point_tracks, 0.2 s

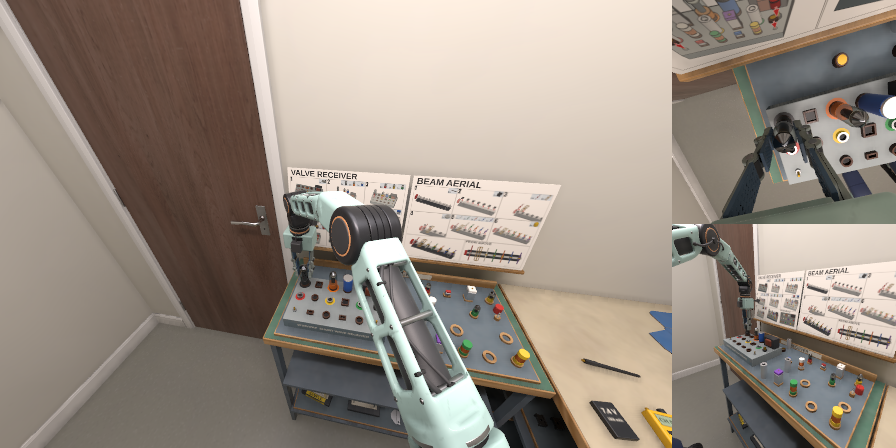R -116 171 819, 0 84 55, 98 10 -15, 34. Base. Camera 714, 0 -84 -55
0: (300.4, 244.1, 0.753)
1: (295.9, 269.0, 0.823)
2: (310.2, 271.0, 0.815)
base: (0.000, 0.000, 0.000)

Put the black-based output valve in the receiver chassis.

0: (300.1, 244.0, 0.753)
1: (294.6, 268.8, 0.824)
2: (311.6, 271.1, 0.814)
